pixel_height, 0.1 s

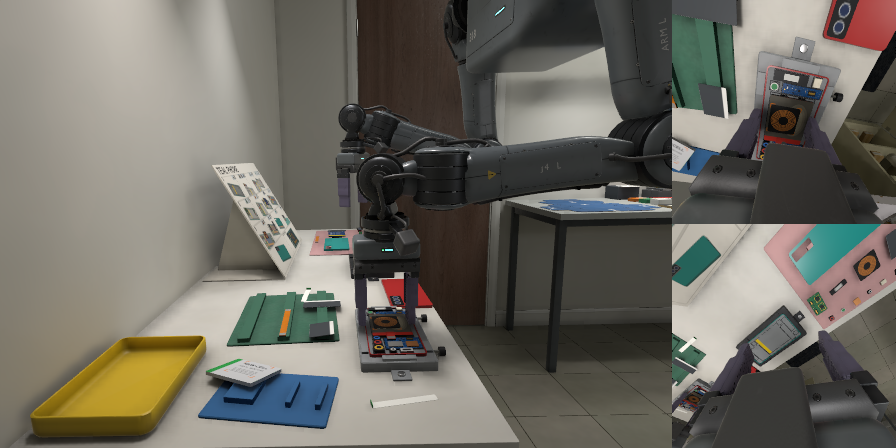R 46 110 1025, 0 100 0, 50 0 87, 94. L 71 238 566, 1 100 0, 100 -1 1, 63. Base. Camera 273, 0 17 99, 100 3 0

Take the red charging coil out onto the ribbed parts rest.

R353199163 L385315033500500500483
